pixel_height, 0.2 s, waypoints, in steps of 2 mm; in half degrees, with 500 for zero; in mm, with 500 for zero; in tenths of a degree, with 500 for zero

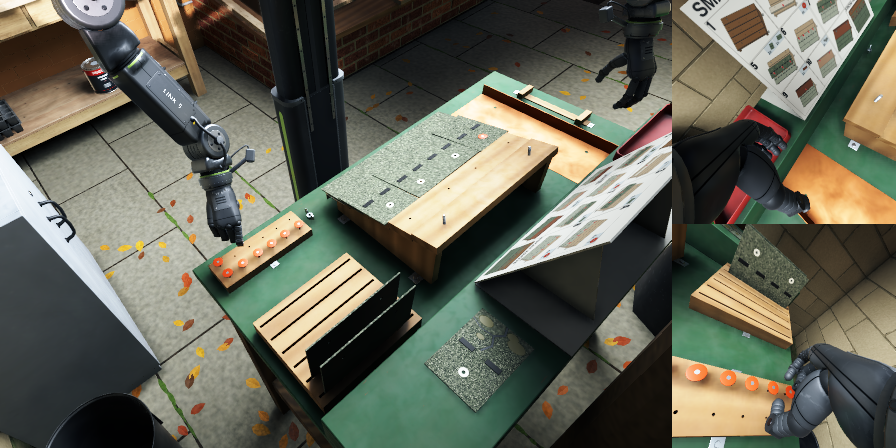R -258 715 588, 0 100 0, 25 0 -97, 16, tips 14 20 90, 14 60 92, 5 37 62, -8 34 55, -18 33 50. L 542 588 834, -22 94 26, -32 -32 89, 60, tips 12 -3 105, 18 -75 105, 3 -76 105, -10 -76 102, -23 -76 91. Base. Camera 1625, -6 76 65, 100 8 0

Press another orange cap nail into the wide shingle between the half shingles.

R218251445501507500501t500499500i500500500m500500500r500500500l500500500 L609090518500500500499t500499500i500500500m500500500r500500500l500499500 B500500500
